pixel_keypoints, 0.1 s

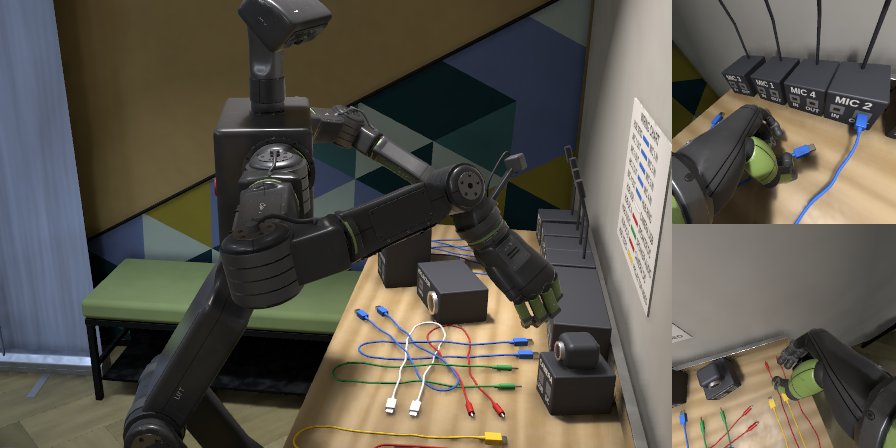R 291 113 1143, 27 62 73, 64 46 -62, 19, tips 15 30 124, 21 64 125, 4 64 125, -12 65 122, -27 67 109. L 407 76 1947, 26 96 0, -82 22 -53, 16, tips 17 -25 107, 17 -69 108, 7 -44 74, -10 -40 66, -21 -40 59. Base. Camera 794, 0 -94 -35

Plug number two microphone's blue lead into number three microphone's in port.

R688540500684601501707624499t500500500i500500500m500500500r500501500l500500500 L648477499655549498667542500t500500500i500500500m500500500r500500500l500500500 B500500500
